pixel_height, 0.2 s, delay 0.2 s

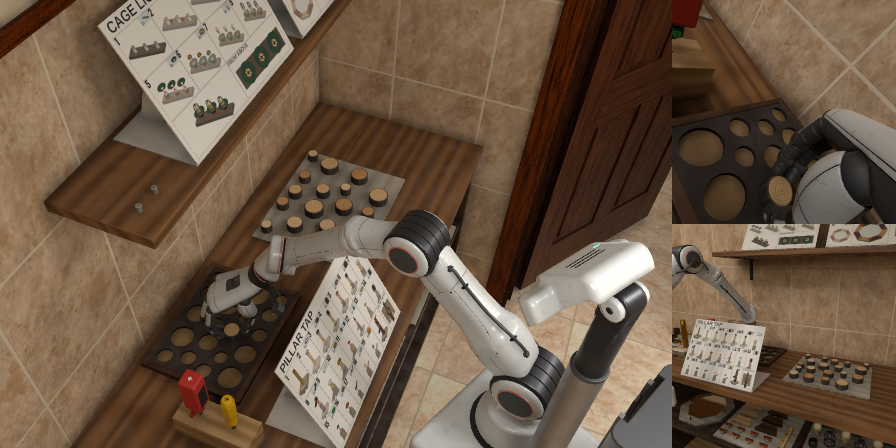R -251 1479 985, -3 100 0, -100 -3 -8, 35, tips 22 37 176, 34 93 178, 9 94 178, -14 60 80, -31 60 72. Base. Camera 1523, 1 74 67, 100 -1 0

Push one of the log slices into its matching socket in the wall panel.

R231329039500500500501t500499500i500501500m500501500r500500500l501500501 B500500500
